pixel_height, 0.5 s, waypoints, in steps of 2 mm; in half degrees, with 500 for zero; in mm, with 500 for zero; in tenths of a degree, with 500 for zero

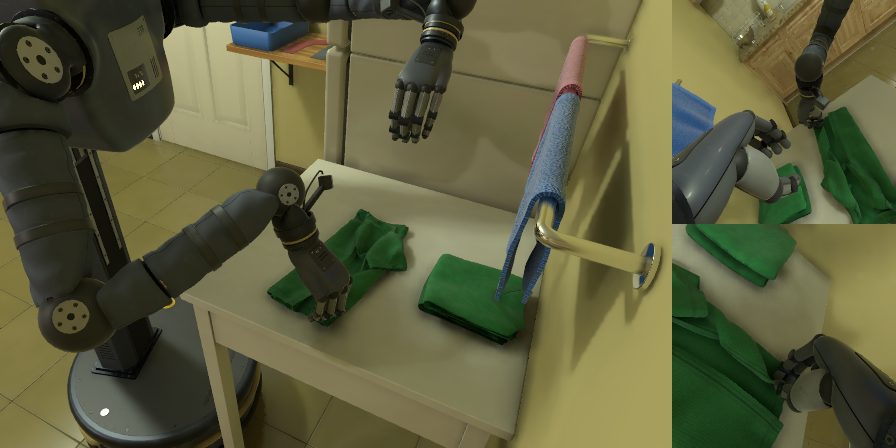R -2 597 547, -15 98 9, 82 17 -54, 0, tips 16 46 122, 22 58 126, 4 56 124, -12 52 122, -28 54 109. L 128 346 715, -5 100 -8, 44 9 90, 35, tips 15 -22 124, 21 -72 126, 4 -72 125, -12 -73 122, -27 -75 110. Base. Camera 1422, 2 61 79, 100 -4 0

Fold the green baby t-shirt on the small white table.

R318305412500500500501t501509497i498491497m500498499r500500500l500500500 L404127538t500500500i499500500m500500500r500501500l500500500 B500500500
